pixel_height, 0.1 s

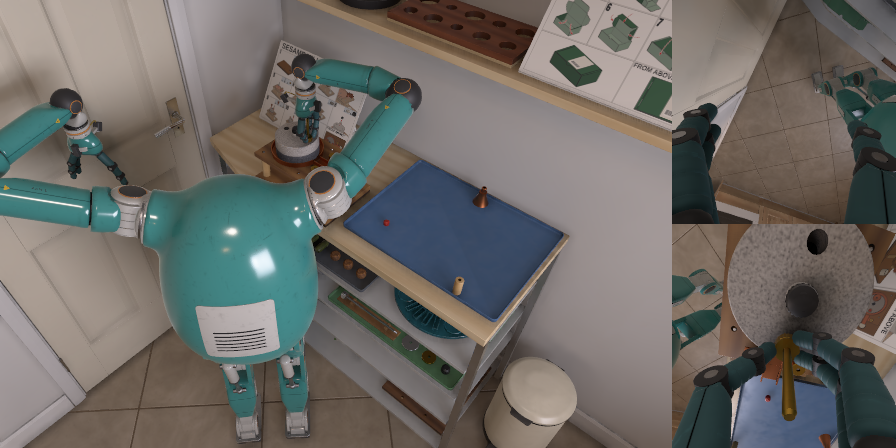R -88 988 1310, 0 100 0, 39 0 92, 16, tips 0 -16 145, 12 16 146, -12 17 146. L -654 959 1090, 1 100 0, 97 -1 -25, 126, tips 0 75 145, 12 -74 147, -12 -74 147. Base. Camera 1198, 0 73 69, 100 0 0

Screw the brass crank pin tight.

R306135210500555500485t500520490i500484494m500484494 L098175239
